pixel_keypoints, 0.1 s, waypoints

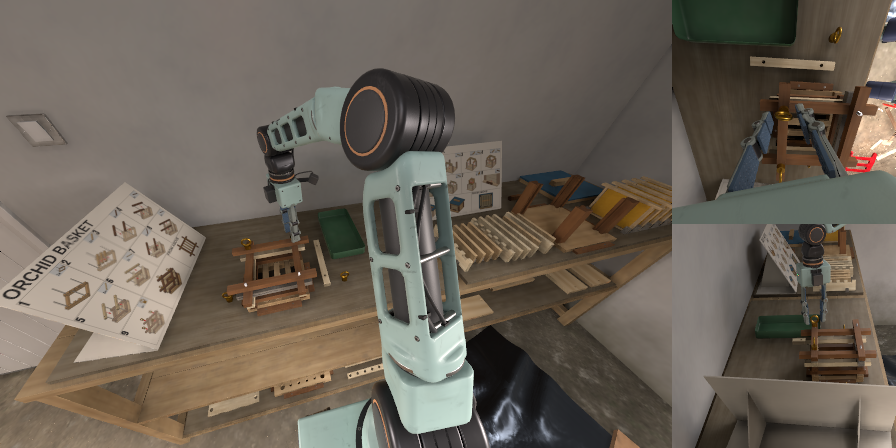R -138 21 694, 0 77 64, 54 54 -65, 42. Base. Camera 630, 0 -77 -64

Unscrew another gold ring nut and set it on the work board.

R449460499458499504452518495 B500500500
